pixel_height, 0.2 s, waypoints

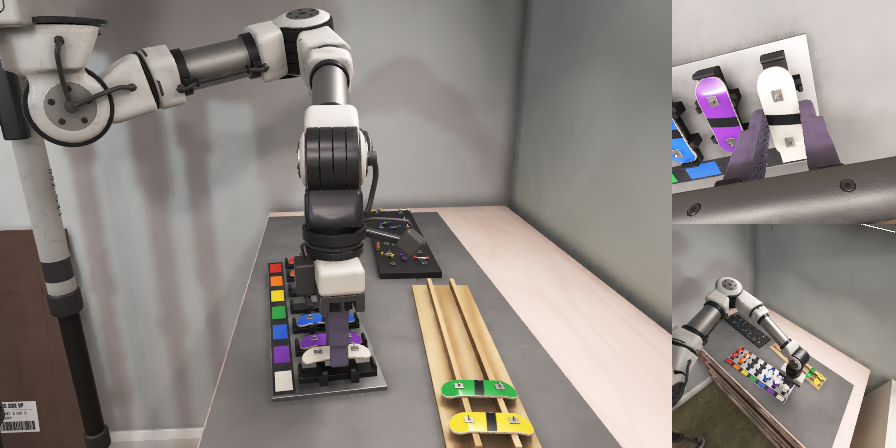R -5 322 513, 0 100 -1, 14 -1 -99, 27. Base. Camera 375, -1 31 95, 100 2 0

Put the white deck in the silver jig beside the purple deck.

R337351047500502500495 B500500500
